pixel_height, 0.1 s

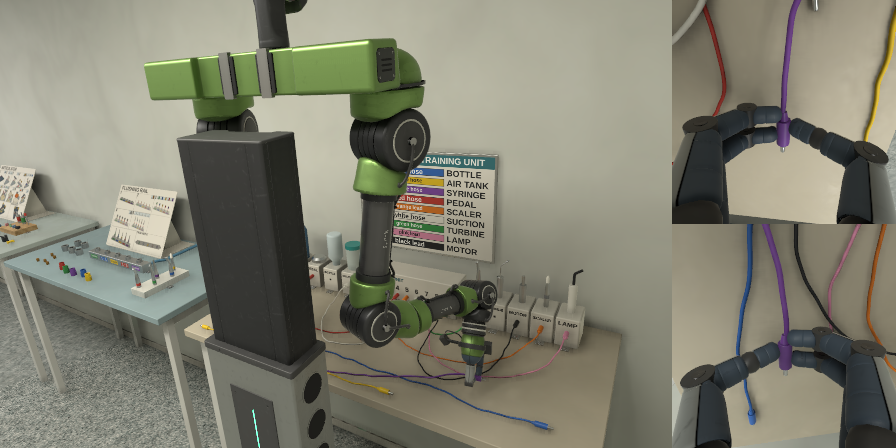R 296 823 1029, 6 99 13, 41 -14 90, 7, tips 0 -12 128, 12 11 131, -12 13 130. L -250 822 1379, 8 99 9, -70 12 -70, 7, tips 0 13 129, 12 -11 130, -12 -12 130. Base. Camera 866, -3 33 94, 100 8 0

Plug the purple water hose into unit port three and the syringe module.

R478368050500479500493t500506497i500494497m500495498 L294314051502520497493t500495497i500504498m500505498 B500500500
